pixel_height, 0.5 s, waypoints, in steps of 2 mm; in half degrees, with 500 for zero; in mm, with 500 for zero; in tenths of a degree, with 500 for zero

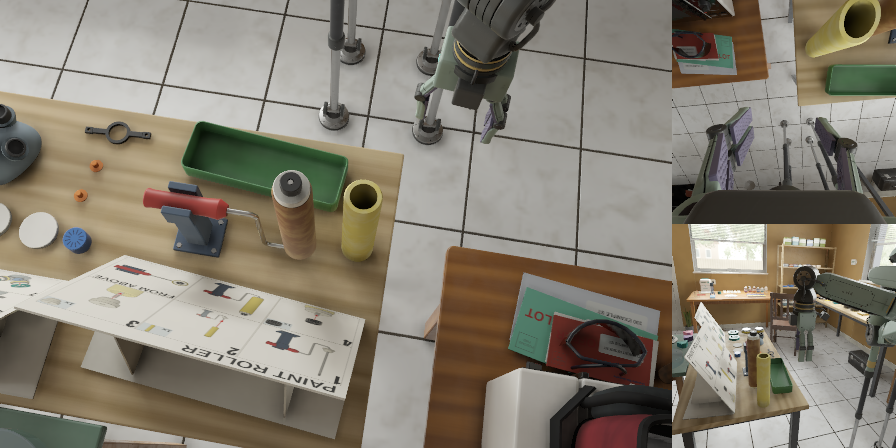R 165 743 419, 0 100 0, -96 0 26, 79. Base. Camera 1790, 1 94 34, 100 -1 0

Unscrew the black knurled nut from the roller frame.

R328145557500532500486 B500500500
